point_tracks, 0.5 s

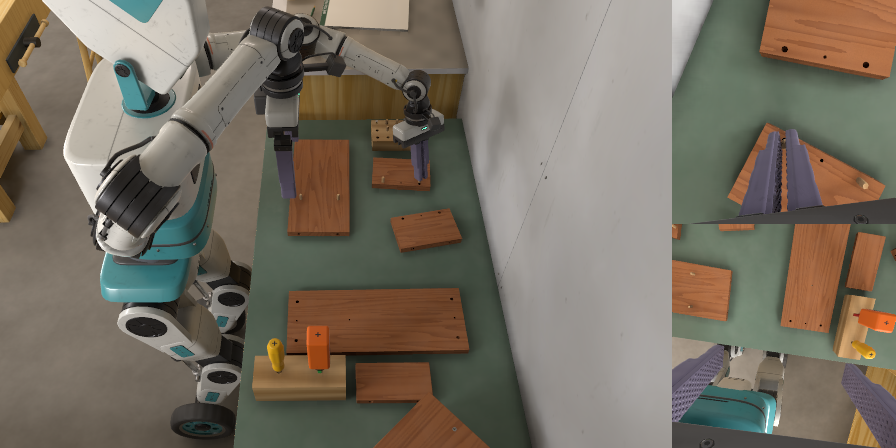R -81 -109 1012, 1 62 78, 1 78 -62, 128. L 229 -134 1539, 13 77 62, -86 41 -32, 6. Base. Camera 1180, -1 -62 -78
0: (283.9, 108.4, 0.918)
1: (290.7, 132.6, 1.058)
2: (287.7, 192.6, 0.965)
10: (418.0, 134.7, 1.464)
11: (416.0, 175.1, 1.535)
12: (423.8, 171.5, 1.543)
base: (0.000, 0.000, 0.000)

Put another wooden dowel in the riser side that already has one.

0: (283.9, 108.4, 0.918)
1: (290.7, 132.6, 1.058)
2: (287.7, 192.5, 0.966)
10: (417.6, 138.1, 1.473)
11: (416.7, 177.7, 1.544)
12: (422.7, 174.9, 1.551)
